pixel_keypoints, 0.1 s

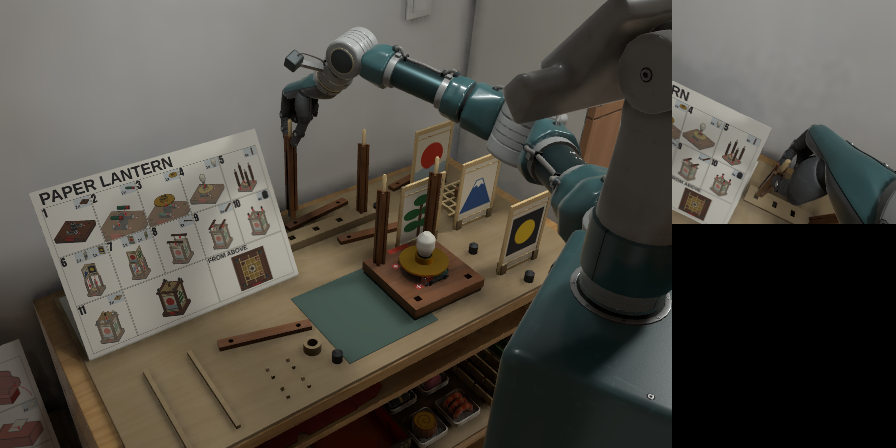R -86 -167 1284, -23 87 43, -54 -48 68, 5, tips 15 32 124, 16 59 126, 6 44 68, -10 40 60, -21 40 54. Base. Camera 881, 0 -82 -58

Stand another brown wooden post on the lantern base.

R480254468469351471464346468t501511497i502489496m500500498r500501498l500500499 B500500500
